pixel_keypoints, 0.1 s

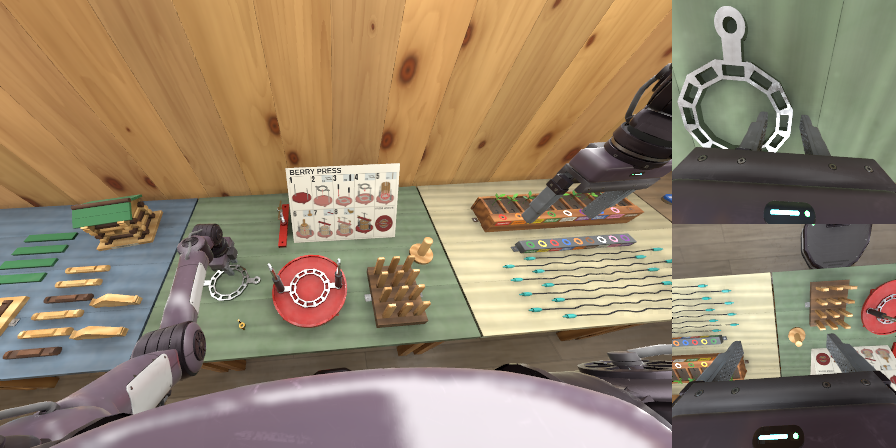R 407 -21 403, 0 62 78, -99 8 -6, 110. L -392 161 846, 0 62 79, -6 -79 62, 42. Base. Camera 777, 0 -62 -79

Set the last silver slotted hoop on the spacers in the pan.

R792396501756477501690486501 L383537500397558486395566515 B500500500
